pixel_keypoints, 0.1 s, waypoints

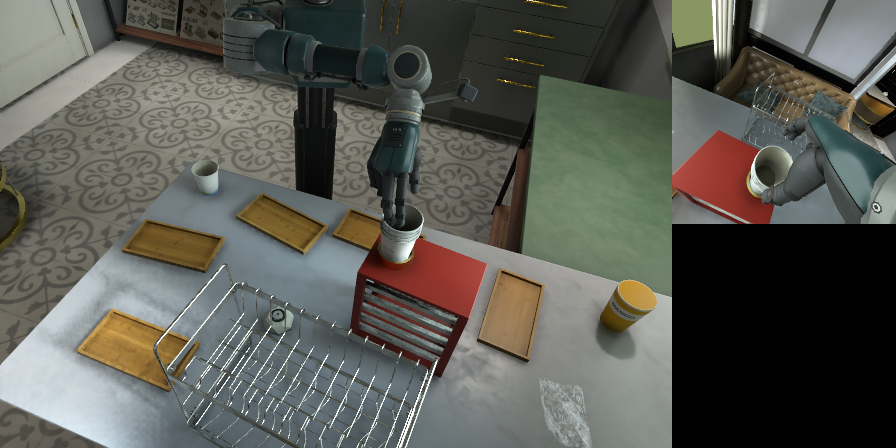R 123 -38 810, 15 80 58, -43 58 -69, 86, tips 15 -4 124, 23 98 125, 7 97 125, -10 40 66, -22 39 60. Base. Camera 947, 5 -69 -73

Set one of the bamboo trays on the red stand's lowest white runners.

R558337466573411473552461465t500500500i500500500m500500500r500500500l500500500 B500500500
